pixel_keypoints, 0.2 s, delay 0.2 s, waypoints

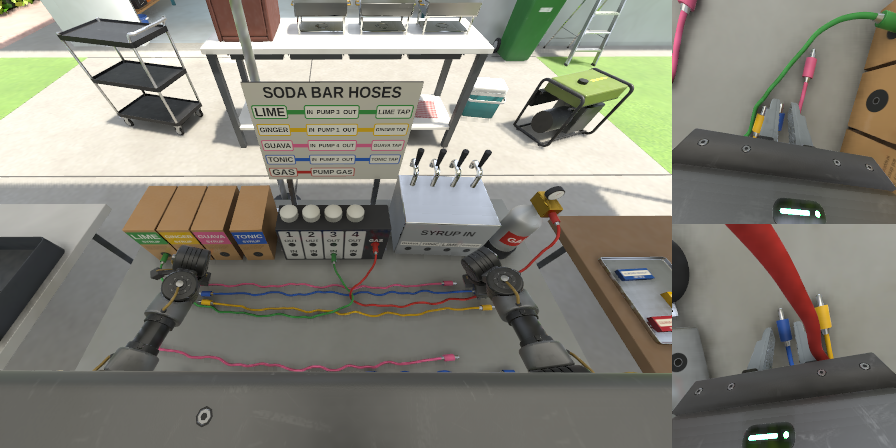R 479 218 823, 42 53 74, 1 81 -58, 28. L -461 208 795, -41 54 73, -1 -81 59, 13. Base. Head 0 54. Camera 823, 0 -58 -81

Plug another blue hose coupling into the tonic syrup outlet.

R640579514637585516643610509 L361581534363592531360607532 B500500500
